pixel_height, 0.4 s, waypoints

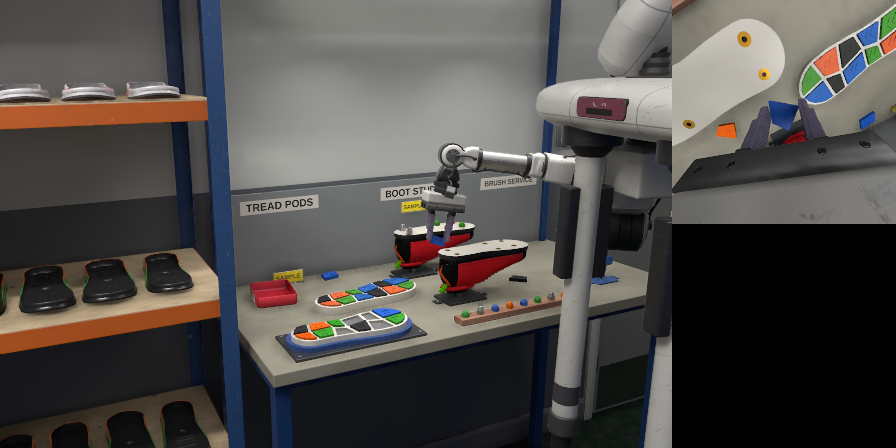R 272 435 1639, -15 99 -6, -97 -15 -19, 39. Base. Camera 597, 0 23 97, 100 2 0

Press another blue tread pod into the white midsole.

R419226208517485526490 B500500500
